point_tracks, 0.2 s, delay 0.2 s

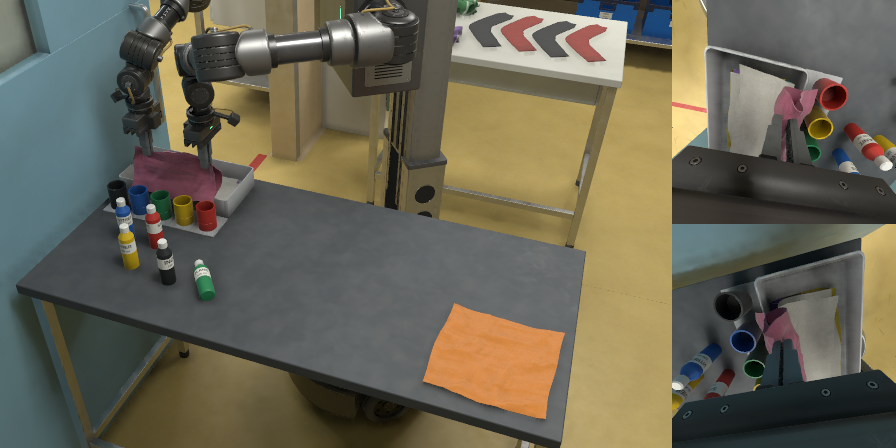R -498 -197 1890, -1 80 61, 34 -57 75, 2. L -335 -160 1844, -1 79 61, -34 57 -75, 8. Base. Camera 1142, 1 -80 -61
0: (139.9, 108.3, 1.817)
1: (144.5, 150.8, 1.881)
2: (149.0, 146.7, 1.898)
10: (200.6, 120.2, 1.772)
11: (202.6, 163.9, 1.834)
12: (207.7, 158.5, 1.855)
base: (0.000, 0.000, 0.000)

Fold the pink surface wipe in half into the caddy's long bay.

0: (145.9, 112.4, 1.848)
1: (150.4, 153.9, 1.913)
2: (154.3, 150.2, 1.928)
10: (205.7, 124.2, 1.802)
11: (207.7, 166.8, 1.865)
12: (212.3, 161.9, 1.884)
